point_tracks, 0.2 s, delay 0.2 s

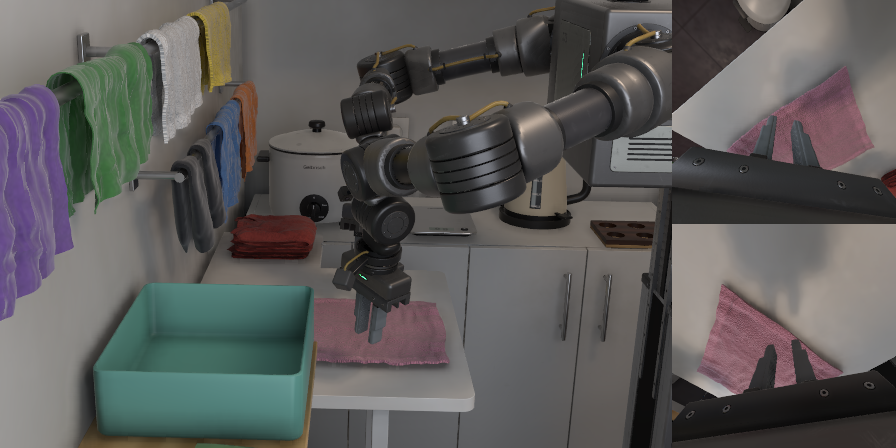R 54 84 1673, -9 99 9, 67 -1 74, 22. L 50 164 1417, -8 87 49, -63 -43 64, 22. Base. Camera 645, 1 -95 -30
0: (370.6, 203.9, 1.662)
1: (356.8, 269.6, 1.657)
2: (371.6, 268.6, 1.688)
10: (375.5, 263.6, 1.358)
11: (358.7, 322.3, 1.430)
12: (376.3, 335.8, 1.403)
base: (0.000, 0.000, 0.000)

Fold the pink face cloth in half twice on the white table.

0: (346.9, 204.1, 1.645)
1: (330.4, 269.4, 1.654)
2: (351.5, 268.4, 1.678)
10: (347.4, 256.1, 1.376)
11: (328.7, 319.4, 1.437)
12: (352.7, 329.3, 1.416)
